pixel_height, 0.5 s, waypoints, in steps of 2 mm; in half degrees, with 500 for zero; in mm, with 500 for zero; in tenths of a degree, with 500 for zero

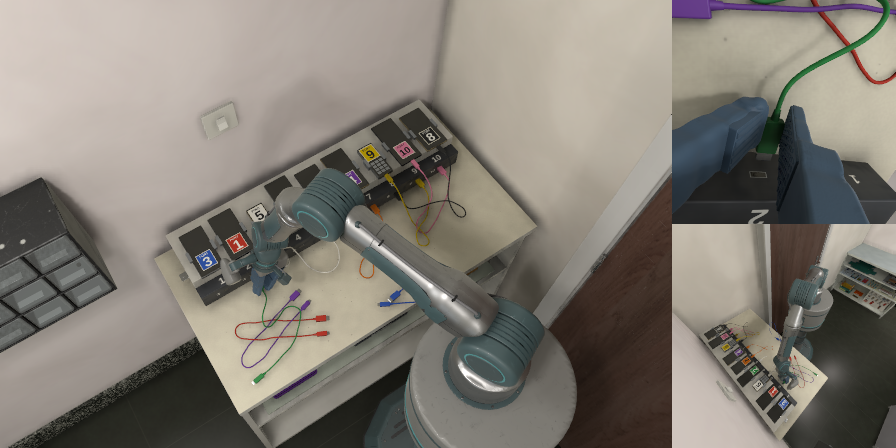R -257 1565 659, -23 96 -15, -80 -28 -53, 14. Base. Camera 2403, -3 88 48, 100 3 0

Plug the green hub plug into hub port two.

R256285419502500502494 B500500500
